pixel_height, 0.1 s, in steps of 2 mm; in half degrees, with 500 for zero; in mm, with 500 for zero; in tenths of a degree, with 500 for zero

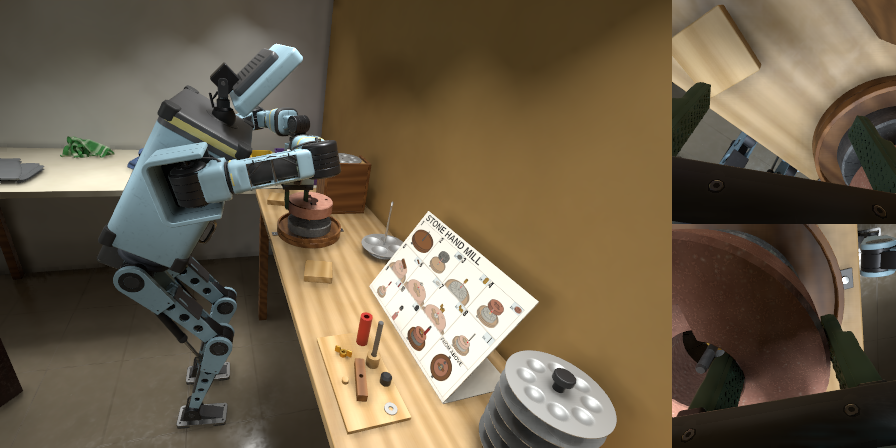R -91 558 1219, -1 100 -1, -95 -1 -30, 57. L -117 511 1451, 0 100 0, 74 0 -67, 110. Base. Camera 1476, 5 45 89, 99 -11 0

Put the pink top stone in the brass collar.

R295205459501500495490 L295172483500500500500 B500500500
